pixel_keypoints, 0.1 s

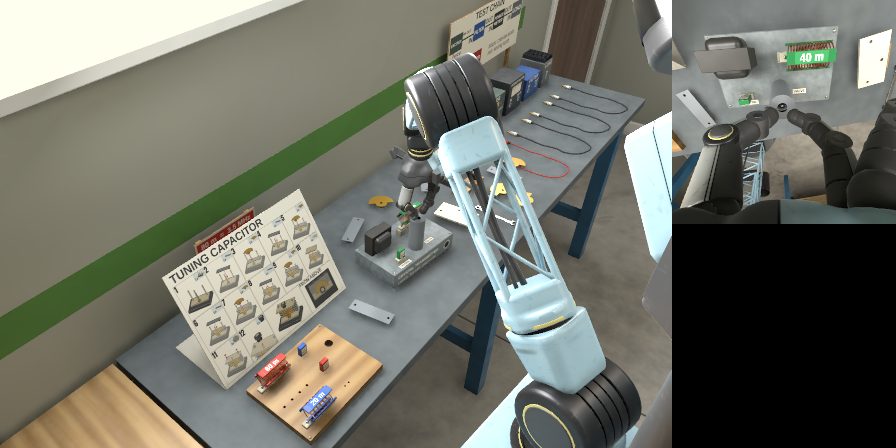R 220 -39 1494, 8 75 66, 80 -44 41, 10, tips 0 -19 176, 30 125 157, 0 14 178, -30 124 157. Base. Camera 1095, -3 -78 -63

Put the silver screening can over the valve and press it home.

R581422501578479502584474499t500506497i500499501m500489496r500499501 B500500500
